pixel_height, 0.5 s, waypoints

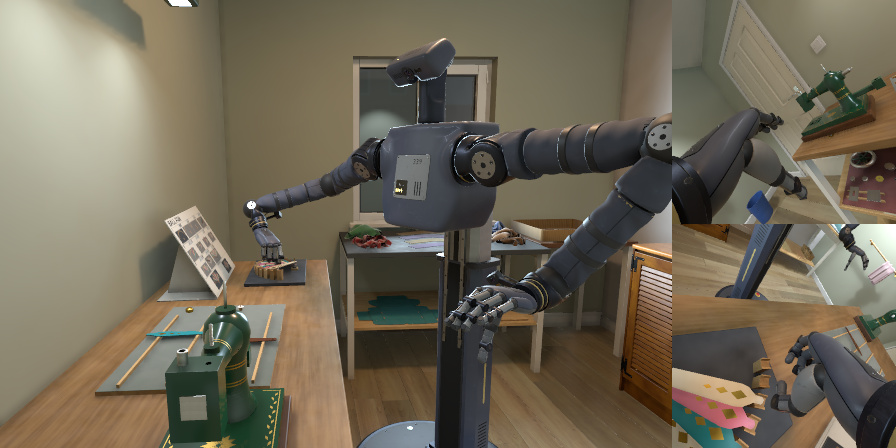R -234 385 1511, -3 100 -1, 68 2 -73, 17, tips 16 25 106, 17 69 108, 6 44 74, -10 41 66, -21 39 59. L 222 307 685, -60 70 -39, 58 72 39, 96, tips 15 12 123, 21 -106 124, 4 -106 125, -13 -107 122, -28 -104 102. Base. Camera 459, 0 16 99, 100 1 0

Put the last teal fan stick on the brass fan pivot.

R244279073501532499500t500500500m500500500r500500500l500500500 L468338152 B500500500
